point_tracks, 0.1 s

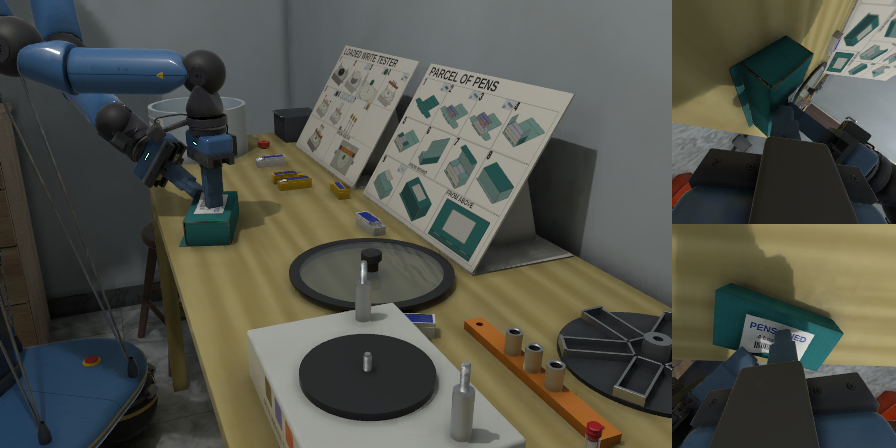R -219 -43 1105, 1 93 36, 56 30 -77, 0. L -260 -62 1141, 75 60 -26, 54 -79 -28, 0. Base. Camera 413, -1 -93 -36
0: (207.2, 133.1, 1.062)
1: (210.6, 197.7, 1.113)
2: (215.1, 200.6, 1.098)
10: (150.5, 152.0, 1.173)
11: (197.0, 184.8, 1.139)
12: (191.8, 193.6, 1.144)
base: (0.000, 0.000, 0.000)

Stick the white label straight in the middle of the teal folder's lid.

0: (207.6, 138.6, 1.065)
1: (211.0, 202.8, 1.116)
2: (215.6, 205.8, 1.101)
10: (149.0, 150.6, 1.176)
11: (195.3, 183.2, 1.142)
12: (190.1, 192.0, 1.148)
